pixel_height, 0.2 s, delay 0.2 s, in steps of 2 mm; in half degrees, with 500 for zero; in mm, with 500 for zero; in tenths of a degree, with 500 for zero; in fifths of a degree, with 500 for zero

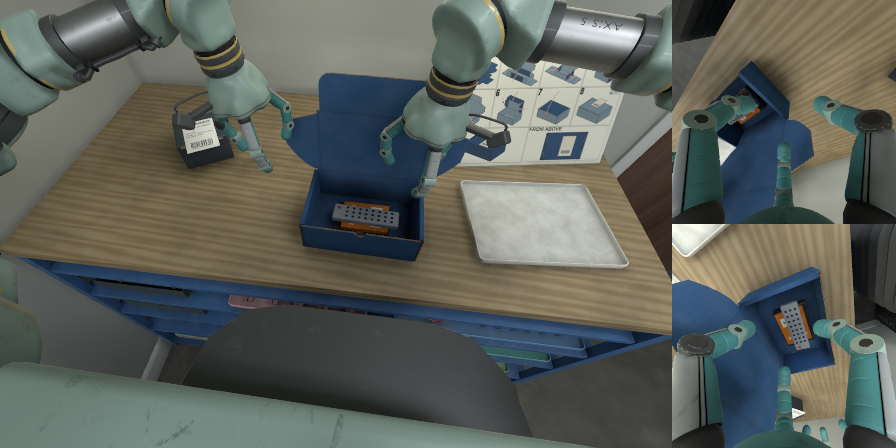R 135 380 380, -7 100 6, -86 -3 -50, 74, tips 0 -45 146, 39 23 147, -38 23 147. L -126 366 419, 17 99 3, -93 15 32, 74, tips 0 46 146, 39 -23 146, -39 -22 146. Base. Head 7 55. Camera 1430, 0 82 57, 100 0 0

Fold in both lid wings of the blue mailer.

R465141546512454517501t500500500i500500500m500500500 L273119547521599488501t500500500i500500500m500500500 B500500500 E501499
